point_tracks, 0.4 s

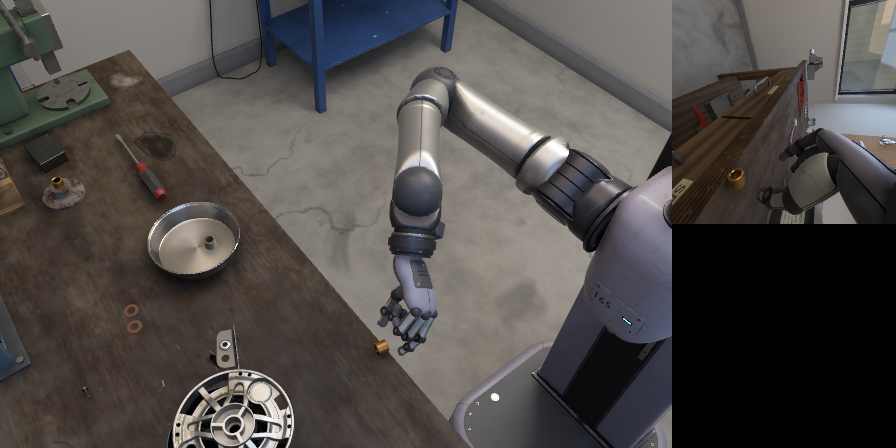R 82 154 880, -47 77 42, 45 62 -64, 25, tips 12 13 105, 13 65 106, 5 37 62, -8 34 56. Camera 1723, -2 -63 -77
0: (439.6, 269.5, 0.829)
1: (385.1, 321.4, 0.894)
2: (401.6, 345.1, 0.865)
3: (0.012, 0.013, 0.105)
4: (0.013, 0.065, 0.106)
5: (0.005, 0.037, 0.062)
6: (-0.008, 0.034, 0.056)

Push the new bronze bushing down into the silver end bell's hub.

0: (437.1, 271.3, 0.840)
1: (378.3, 316.0, 0.907)
2: (393.8, 341.3, 0.881)
4: (0.013, 0.066, 0.106)
5: (0.005, 0.036, 0.062)
